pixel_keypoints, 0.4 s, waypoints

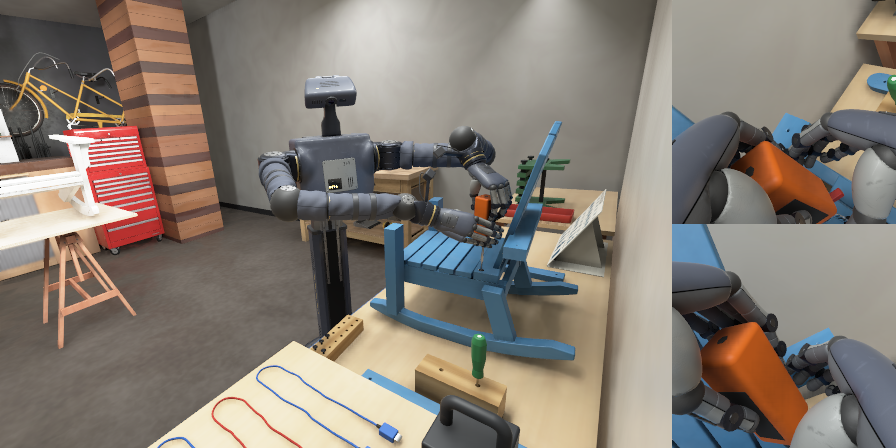R 399 9 894, 82 23 52, 48 23 -85, 81, tips 15 -1 124, 21 95 126, 4 95 126, -12 96 122, -27 92 108. L 400 -26 881, 7 96 28, -41 -23 88, 36, tips 16 -21 124, 20 -72 126, 4 -71 125, -12 -65 121, -28 -68 109. Base. Camera 664, -7 -95 -30

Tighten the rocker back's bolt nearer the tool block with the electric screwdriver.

R608482477620492483654506473t500500500i500500500m500500500r500501500l499504498 L650417500641482493654487508t489472491i501516496m500509498r501504499l500500500 B500500500
